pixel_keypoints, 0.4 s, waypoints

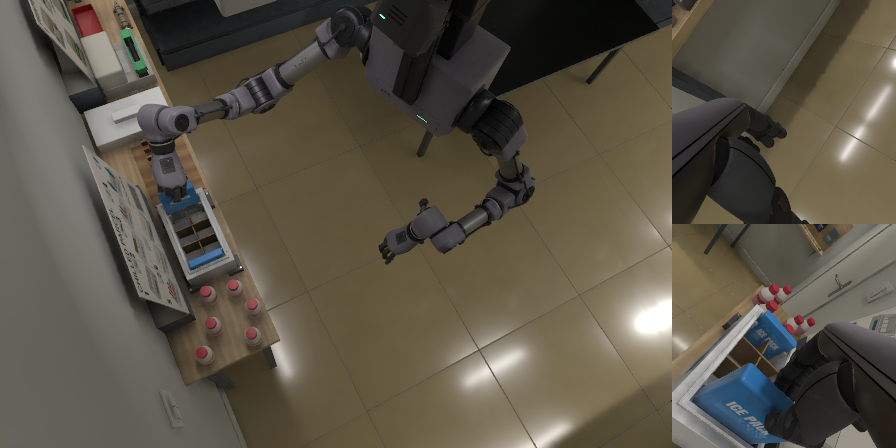R -452 -92 1424, -27 48 83, 45 83 -33, 17, tips 15 29 125, 22 60 126, 5 61 125, -12 43 56, -28 40 50. L 212 66 1606, 26 35 90, 96 -19 -21, 96, tips 15 12 123, 26 -105 124, 5 -106 125, -16 -106 122, -40 -102 103. Base. Camera 2369, 7 -37 -93

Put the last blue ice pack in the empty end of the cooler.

R344424529342454525344464529t502520494i499487495m500494498r500500500l500500500 L559511500t500500500i500500500m500500500 B500500500
